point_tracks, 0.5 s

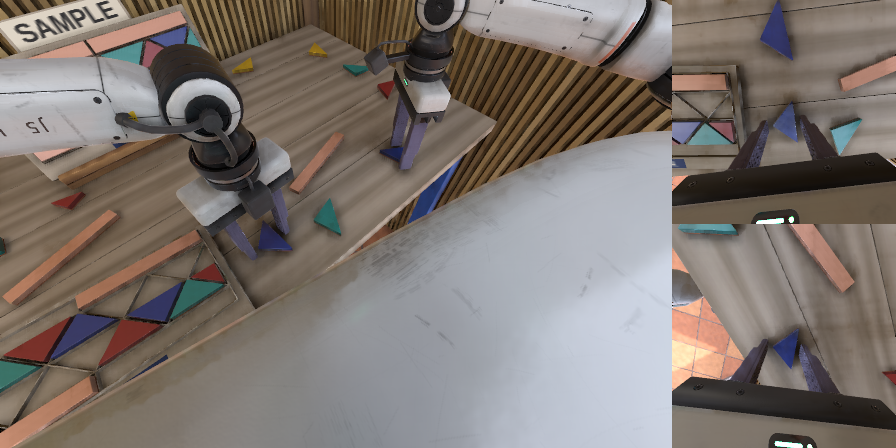R 137 -153 553, 0 52 86, -15 -85 51, 58. L -118 24 446, 0 52 85, 70 -61 37, 58. Base. Camera 1264, 0 -52 -86
0: (414.6, 97.7, 0.451)
1: (405.2, 163.9, 0.533)
2: (395.0, 137.8, 0.573)
10: (244.6, 193.9, 0.343)
11: (283.3, 223.3, 0.460)
12: (246.5, 252.4, 0.431)
base: (0.000, 0.000, 0.000)

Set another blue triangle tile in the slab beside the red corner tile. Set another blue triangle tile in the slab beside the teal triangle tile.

0: (414.8, 97.1, 0.450)
1: (401.5, 153.6, 0.547)
2: (398.7, 146.4, 0.558)
10: (244.6, 193.0, 0.343)
11: (277.2, 227.6, 0.454)
12: (253.2, 246.5, 0.435)
